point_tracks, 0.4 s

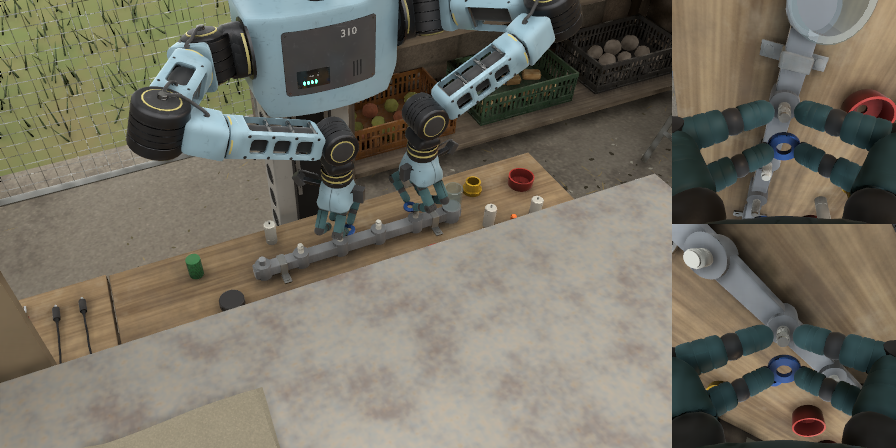R 7 11 1287, 3 71 70, 36 -66 66, 12, tips 19 -14 109, 19 14 109, -19 15 110, -19 -15 110. L 169 -40 1326, 3 71 71, 58 56 -59, 12, tips 19 14 109, 19 -14 109, -19 -15 110, -19 15 110. Base. Camera 1783, -3 -71 -70
0: (336.5, 183.3, 1.203)
1: (335.5, 233.9, 1.277)
2: (341.1, 223.3, 1.298)
3: (0.019, -0.014, 0.109)
4: (0.019, 0.014, 0.109)
5: (-0.019, 0.015, 0.110)
6: (-0.019, -0.015, 0.110)
10: (420.5, 158.4, 1.241)
11: (421.9, 207.9, 1.316)
12: (411.8, 199.4, 1.335)
13: (0.019, 0.014, 0.109)
14: (0.019, -0.014, 0.109)
15: (-0.019, -0.015, 0.110)
16: (-0.019, 0.015, 0.110)
base: (0.000, 0.000, 0.000)

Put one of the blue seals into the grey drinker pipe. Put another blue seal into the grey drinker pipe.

0: (330.2, 185.0, 1.210)
1: (329.6, 234.9, 1.284)
2: (335.3, 224.2, 1.305)
5: (-0.019, 0.003, 0.102)
6: (-0.019, -0.003, 0.101)
10: (425.1, 159.1, 1.252)
11: (426.1, 208.1, 1.327)
12: (416.1, 199.8, 1.346)
15: (-0.019, -0.002, 0.101)
16: (-0.019, 0.001, 0.100)
